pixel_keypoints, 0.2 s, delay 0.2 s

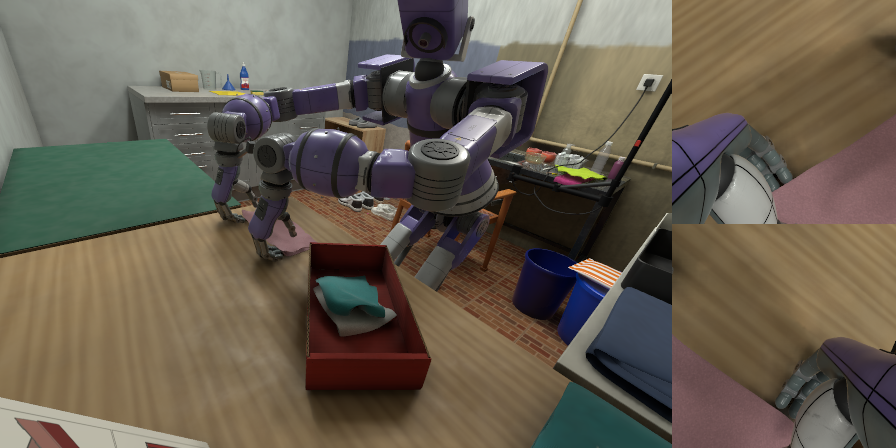R -243 -33 842, 39 59 70, -65 72 -25, 39, tips 15 16 124, 21 71 125, 4 69 124, -13 73 122. L -125 42 720, 35 58 74, 70 -68 20, 40, tips 15 -16 125, 21 -72 125, 4 -71 124, -13 -74 122. Base. Camera 406, 8 -88 -46

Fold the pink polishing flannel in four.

R381438502420468504400497499t500499500i500514500m501518502r501506500 L417481500457511502433545499t500500500i501487501m501483502r501494499 B500500500
